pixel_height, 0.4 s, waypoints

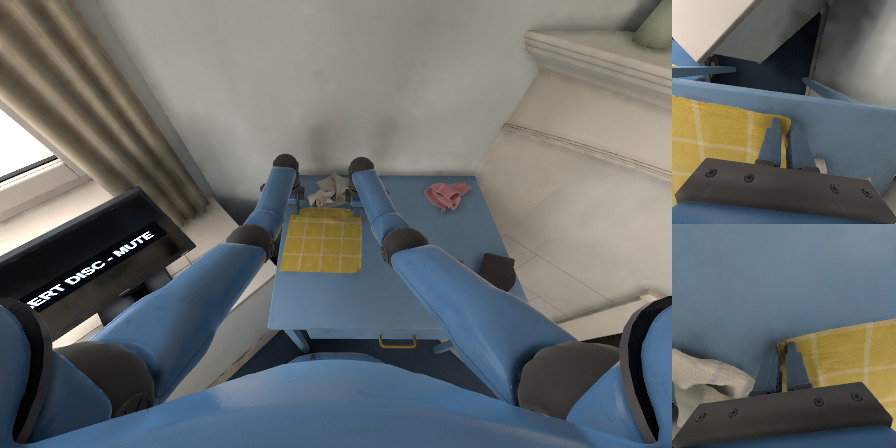R 78 760 562, 0 100 1, -6 1 -100, 12. L -155 760 575, 0 100 0, 6 0 100, 13. Base. Head 0 56. Camera 948, 0 83 56, 100 0 0

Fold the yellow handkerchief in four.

R355213184499500500488 L294210185500500500493 B500500500
